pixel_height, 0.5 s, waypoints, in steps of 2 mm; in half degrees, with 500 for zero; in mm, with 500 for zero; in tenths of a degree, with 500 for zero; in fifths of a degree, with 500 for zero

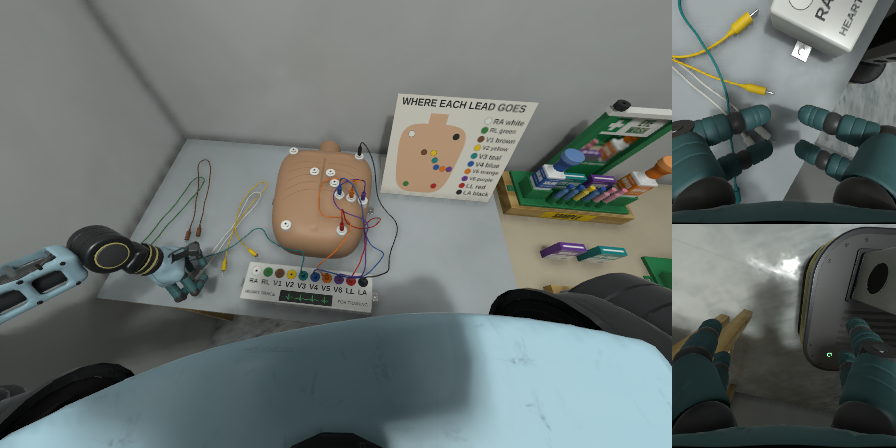R 304 929 -117, 1 100 -5, -98 0 -22, 112, tips 19 -66 131, 19 66 131, -19 66 131, -19 -66 131. L -336 576 162, 25 97 7, 30 0 -95, 20, tips 19 18 109, 19 -18 109, -19 -18 109, -19 18 109. Base. Head -9 62. Camera 1439, 0 88 47, 100 0 0

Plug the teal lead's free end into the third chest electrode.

R427387255t500500500i500500500m500500500r500500500 L147262418492499527499t500501500i500500500m500500500r500500500 B500500500 E500500
